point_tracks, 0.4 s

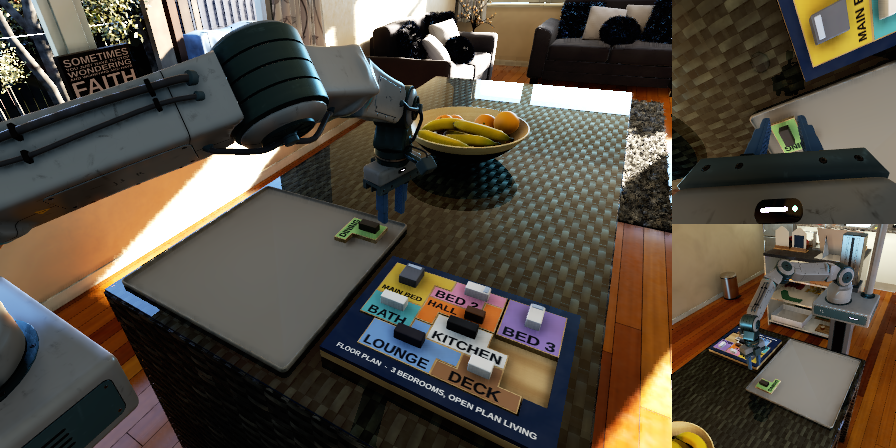R 114 -25 825, 6 80 60, -77 42 -48, 38. Base. Camera 532, -6 -83 -55
0: (391.7, 158.7, 0.753)
1: (400.2, 205.1, 0.839)
2: (380.3, 216.7, 0.812)
base: (0.000, 0.000, 0.000)

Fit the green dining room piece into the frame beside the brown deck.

0: (367.0, 155.5, 0.817)
1: (374.3, 200.1, 0.903)
2: (360.7, 212.1, 0.864)
